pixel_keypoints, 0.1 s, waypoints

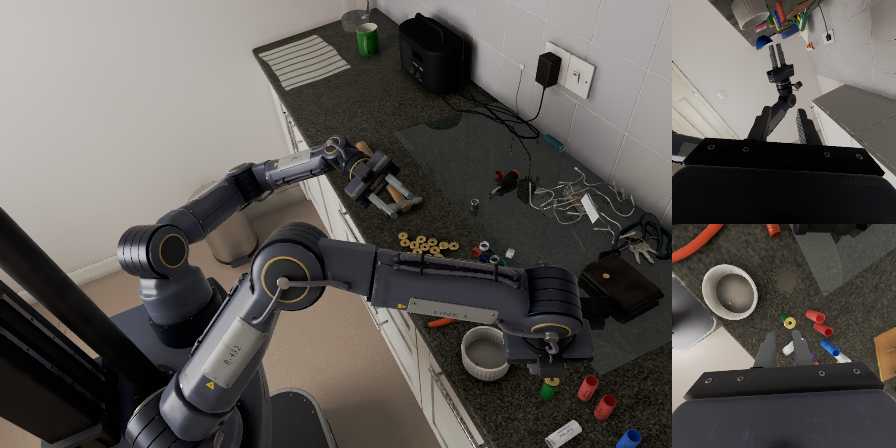R 328 222 719, 33 57 75, 94 -12 -32, 24. L 123 -41 895, 49 54 -69, 65 -75 -12, 36. Camera 844, -17 -68 -72

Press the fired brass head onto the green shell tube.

R693668495683705500717710488 L529424500571451500552484500
